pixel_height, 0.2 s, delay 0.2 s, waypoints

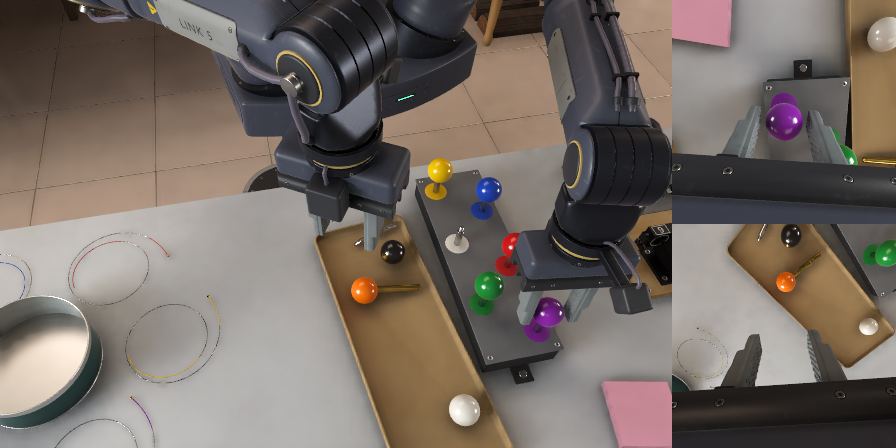R 10 462 341, 5 100 4, 92 -3 -39, 45. L 247 581 309, 1 99 -11, -100 1 -6, 45. Camera 664, 0 80 60, 100 0 0

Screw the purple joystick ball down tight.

R346228202500500500500 L548310083499400512500
